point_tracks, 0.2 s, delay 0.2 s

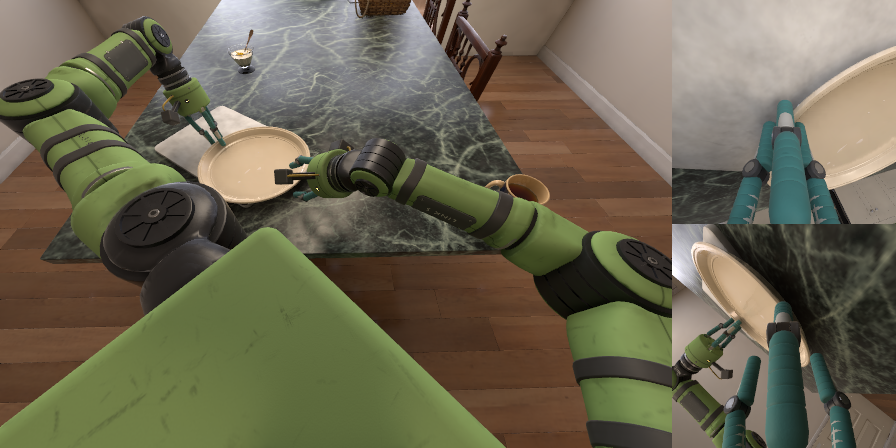R -74 -100 503, -58 -9 81, 49 75 44, 60. L -330 -234 630, 24 63 74, 88 -46 10, 18. Camera 453, 0 -52 -86
0: (332.6, 174.1, 0.406)
1: (291.9, 163.1, 0.486)
2: (311.7, 193.1, 0.521)
10: (186.2, 95.1, 0.541)
11: (223.8, 137.0, 0.632)
12: (211.3, 142.7, 0.628)

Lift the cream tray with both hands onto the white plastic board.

0: (346.3, 157.3, 0.350)
1: (291.7, 138.4, 0.421)
2: (324.4, 190.5, 0.473)
10: (156.5, 98.6, 0.533)
11: (197.9, 138.7, 0.631)
12: (191.9, 142.9, 0.627)
